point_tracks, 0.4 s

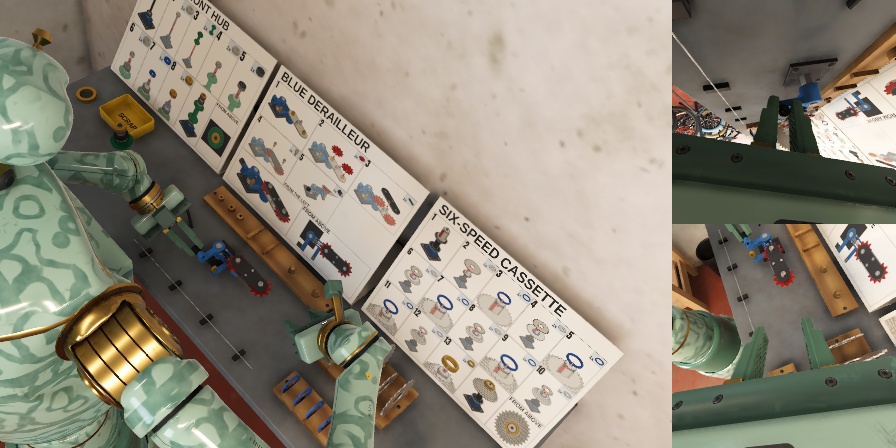R -59 170 1293, -46 -11 88, 84 -36 40, 38. L -289 45 1490, 57 70 43, 72 -68 14, 13. Base. Camera 1314, 14 -58 -80
0: (333.1, 336.7, 1.187)
1: (287.0, 326.9, 1.281)
2: (315.7, 313.3, 1.304)
10: (151.8, 203.5, 1.438)
11: (198.2, 240.0, 1.492)
12: (186.1, 251.1, 1.488)
base: (0.000, 0.000, 0.000)

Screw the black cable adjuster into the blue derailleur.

0: (333.6, 336.9, 1.188)
1: (287.5, 327.1, 1.281)
2: (316.2, 313.4, 1.305)
10: (152.1, 204.4, 1.438)
11: (201.5, 238.4, 1.492)
12: (183.7, 254.5, 1.486)
